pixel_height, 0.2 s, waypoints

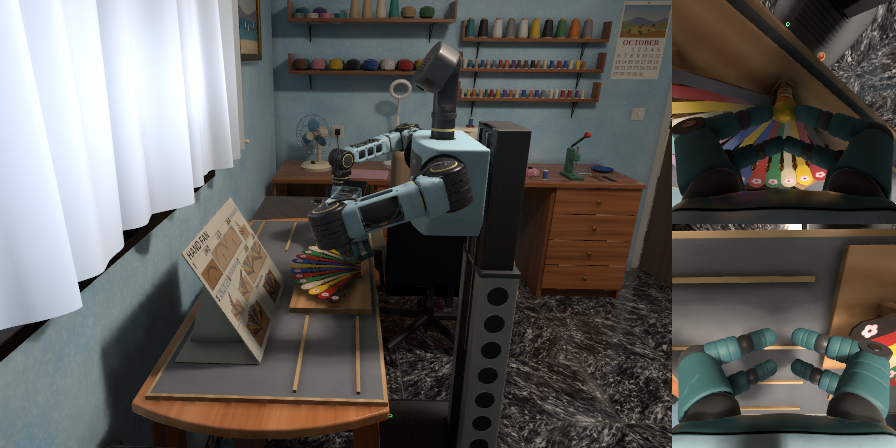R 20 550 1631, 0 100 0, -3 0 -100, 13, tips 19 -15 109, 19 14 109, -19 15 109, -19 -15 109. L 56 583 1336, 0 100 0, 57 0 -82, 17, tips 19 17 108, 19 -17 109, -19 -6 108, -19 6 108. Base. Camera 662, 0 32 95, 100 -1 0

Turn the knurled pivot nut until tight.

R340220113500500500501t500500500i500500500m500500500r500501500 L351261079500576500485t500496498i500507497m500504497r500496497 B500500500
